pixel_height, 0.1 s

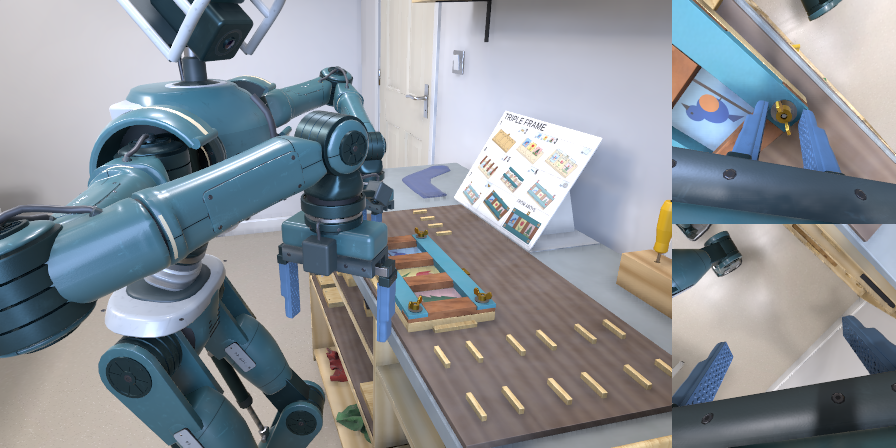R -8 321 518, 0 100 0, 89 0 -45, 110. L 65 453 1077, 0 100 0, -68 0 74, 32. Base. Camera 515, -1 36 93, 100 2 0

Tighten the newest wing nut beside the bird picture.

L368231073 B500500500
